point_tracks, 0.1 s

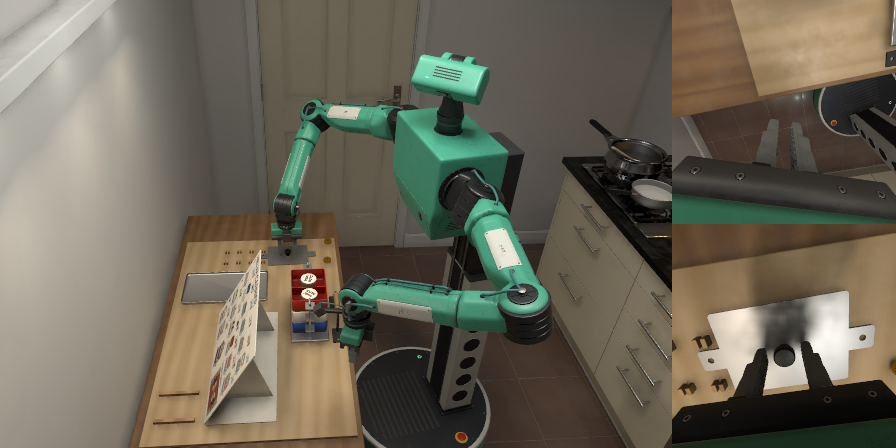R -182 104 2073, -2 82 58, 99 -5 10, 40. L 46 329 1389, -2 82 57, 31 -54 78, 14. Base. Camera 1308, 2 -82 -57
0: (285.5, 224.7, 2.003)
1: (278.6, 251.2, 2.070)
2: (294.6, 250.3, 2.076)
10: (355.4, 319.6, 1.321)
11: (355.3, 349.0, 1.403)
12: (351.4, 358.9, 1.376)
base: (0.000, 0.000, 0.000)

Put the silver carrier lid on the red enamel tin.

0: (285.5, 224.7, 2.003)
1: (283.9, 250.9, 2.072)
2: (289.3, 250.6, 2.074)
10: (355.4, 319.5, 1.321)
11: (355.3, 349.0, 1.403)
12: (351.5, 358.8, 1.376)
